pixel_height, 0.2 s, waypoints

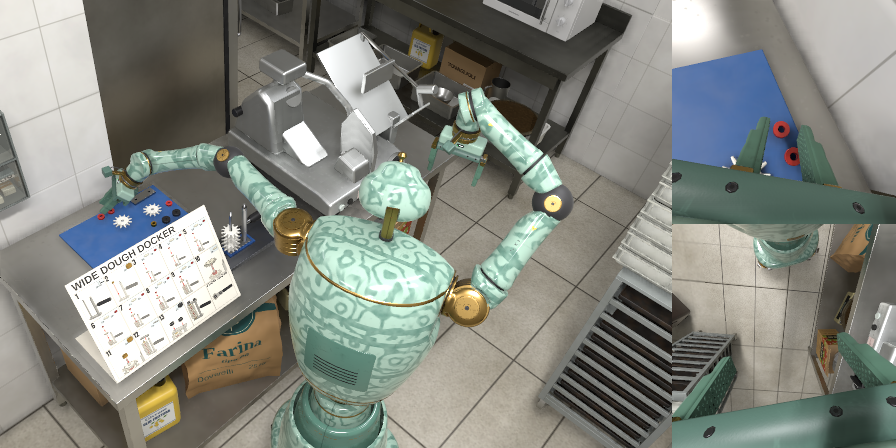R 416 1039 1256, 0 100 0, -91 0 41, 110. L -577 1439 1439, -65 74 -19, -27 1 96, 31. Base. Camera 1498, 8 71 70, 99 -11 0

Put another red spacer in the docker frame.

R452172459 L102205058501502500500 B500500500
